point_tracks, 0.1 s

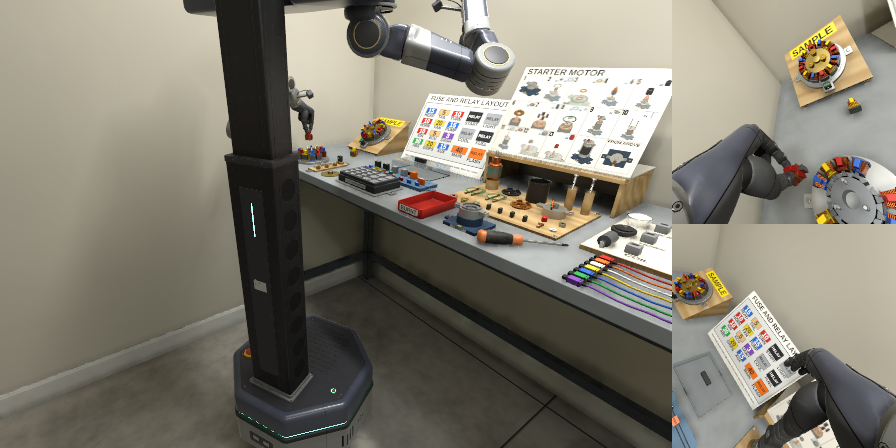R 414 -497 1189, 1 92 40, 50 -35 79, 96, tips 15 -12 123, 21 106 124, 4 106 125, -13 107 122, -28 104 102. L -123 -415 1657, 5 89 46, -52 41 -75, 0, tips 15 -37 124, 16 -56 126, 7 -45 62, -10 -43 56, -22 -42 51. Base. Camera 1267, -1 -91 -40
0: (470.4, 24.2, 1.141)
1: (460.9, 67.2, 1.143)
2: (469.0, 66.4, 1.235)
3: (0.015, -0.012, 0.123)
4: (0.021, 0.106, 0.124)
5: (0.004, 0.106, 0.125)
6: (-0.013, 0.107, 0.122)
7: (-0.028, 0.104, 0.102)
10: (305.0, 101.4, 1.602)
11: (306.0, 130.0, 1.650)
12: (308.6, 129.0, 1.665)
13: (0.015, -0.037, 0.124)
14: (0.016, -0.056, 0.126)
15: (0.007, -0.045, 0.062)
16: (-0.010, -0.043, 0.056)
17: (-0.022, -0.042, 0.051)
base: (0.000, 0.000, 0.000)

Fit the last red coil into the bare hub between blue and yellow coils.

0: (470.4, 24.2, 1.141)
1: (461.0, 67.2, 1.143)
2: (469.1, 66.4, 1.235)
10: (302.1, 103.1, 1.588)
11: (303.1, 131.9, 1.635)
12: (306.6, 131.0, 1.647)
13: (0.016, -0.046, 0.121)
14: (0.017, -0.047, 0.123)
16: (-0.010, -0.042, 0.056)
17: (-0.021, -0.042, 0.051)
